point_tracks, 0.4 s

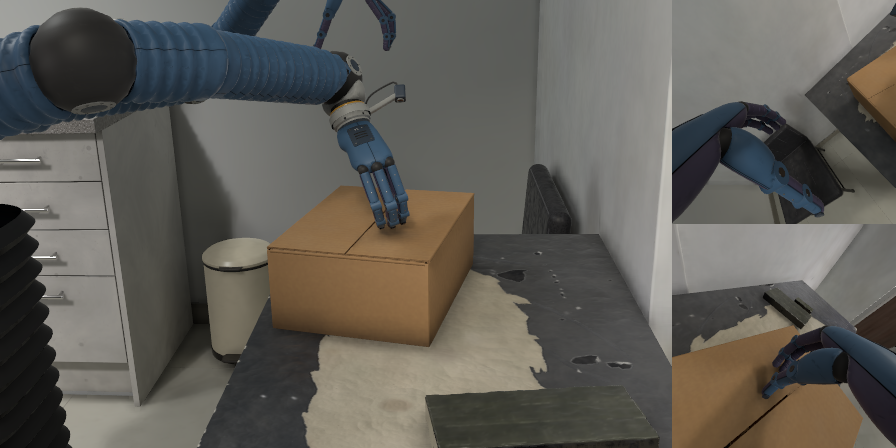R 89 -17 1284, 27 89 36, 18 32 -93, 30, tips 15 19 145, 23 64 142, 6 64 142, -11 64 138. L 31 -356 1611, 4 95 32, -99 0 12, 116, tips 15 27 139, 23 -111 142, 6 -111 142, -10 -112 137. Camera 556, -4 -95 -32
0: (371.7, 142.1, 1.240)
1: (387.5, 207.7, 1.307)
2: (395.3, 217.5, 1.261)
3: (0.015, 0.019, 0.145)
4: (0.023, 0.064, 0.142)
5: (0.006, 0.064, 0.142)
6: (-0.011, 0.064, 0.138)
10: (348.5, -19.4, 1.573)
11: (316.8, 44.7, 1.620)
12: (385.1, 42.7, 1.603)
13: (0.015, 0.027, 0.139)
14: (0.023, -0.111, 0.142)
15: (0.006, -0.111, 0.142)
16: (-0.010, -0.112, 0.137)

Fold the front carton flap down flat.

0: (358.4, 93.6, 1.213)
1: (373.7, 161.1, 1.290)
2: (384.6, 173.5, 1.222)
3: (0.015, 0.006, 0.143)
4: (0.023, 0.078, 0.142)
5: (0.006, 0.077, 0.142)
6: (-0.011, 0.078, 0.137)
10: (348.4, -19.7, 1.572)
11: (316.7, 44.4, 1.620)
12: (385.0, 42.3, 1.603)
